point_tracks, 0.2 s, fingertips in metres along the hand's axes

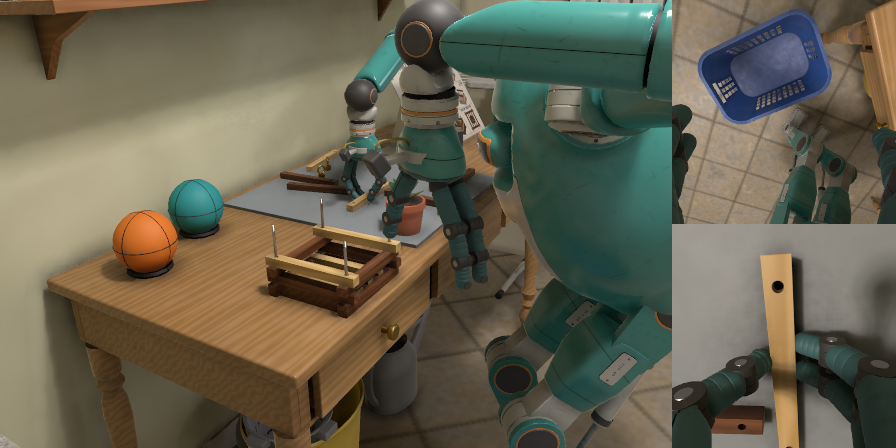R 68 -71 1413, 5 92 39, -83 -18 53, 14, tips 0 -16 146, 12 14 147, -12 14 147. L 106 27 685, 5 92 39, -50 -32 81, 126, tips 0 75 145, 12 -74 147, -12 -74 147. Base. Camera 514, -5 -92 -39
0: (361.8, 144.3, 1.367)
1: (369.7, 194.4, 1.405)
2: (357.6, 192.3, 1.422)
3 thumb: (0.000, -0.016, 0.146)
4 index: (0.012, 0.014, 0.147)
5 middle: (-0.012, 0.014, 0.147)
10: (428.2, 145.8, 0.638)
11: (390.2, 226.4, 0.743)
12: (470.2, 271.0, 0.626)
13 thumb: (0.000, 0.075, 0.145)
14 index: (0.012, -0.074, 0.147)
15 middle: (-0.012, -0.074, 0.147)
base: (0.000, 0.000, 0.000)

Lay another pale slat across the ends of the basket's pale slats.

0: (361.2, 140.1, 1.363)
1: (366.7, 190.0, 1.404)
2: (359.5, 188.8, 1.415)
3 thumb: (0.000, 0.008, 0.134)
4 index: (0.012, -0.003, 0.139)
5 middle: (-0.012, -0.004, 0.139)
